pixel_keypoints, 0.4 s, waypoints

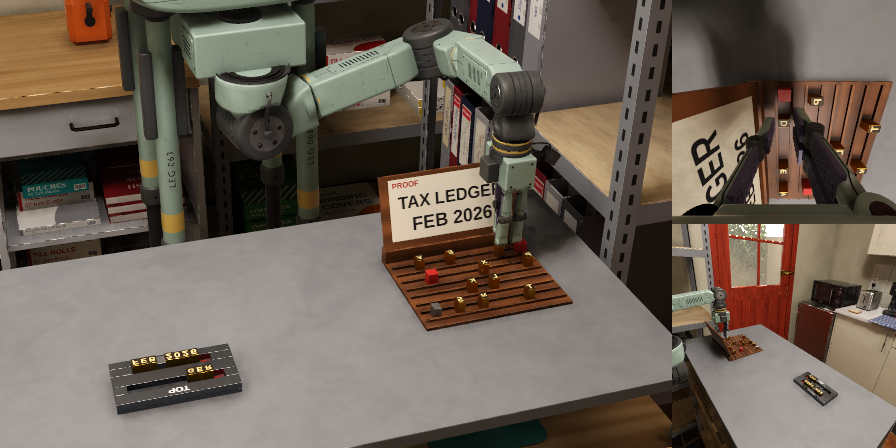R 282 7 1826, 0 86 51, 30 49 -82, 23. Base. Camera 998, 0 -86 -51

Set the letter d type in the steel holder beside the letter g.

R671426506
